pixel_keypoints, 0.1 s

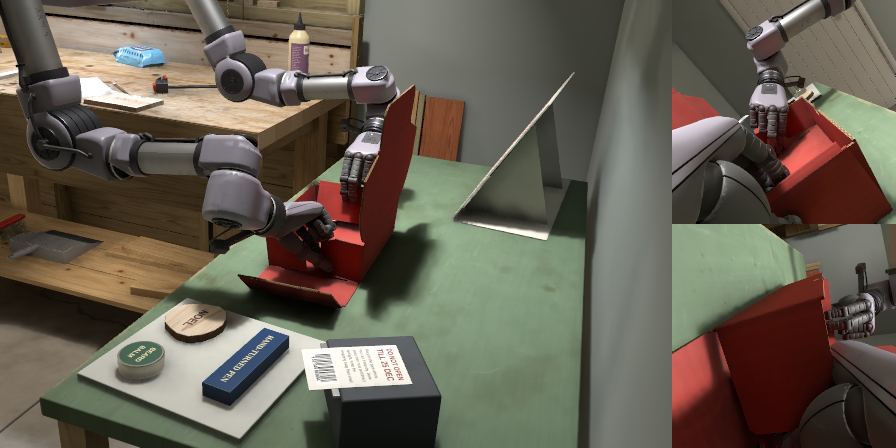R -17 65 1094, 63 73 27, 20 -49 85, 0, tips 13 41 123, 21 53 126, 5 52 125, -12 43 56, -28 40 51. L 30 -53 1294, -16 99 4, 27 0 96, 13, tips 14 -36 123, 22 -64 124, 5 -64 124, -12 -43 56, -28 -40 51. Base. Camera 515, 5 -92 -39

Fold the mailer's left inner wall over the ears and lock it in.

R442479501487562501490553501t507536480i498479490m500480487r500499500l500500500 L524369503515460495512459504t500499500i500501500m500501500r500501501l500500500
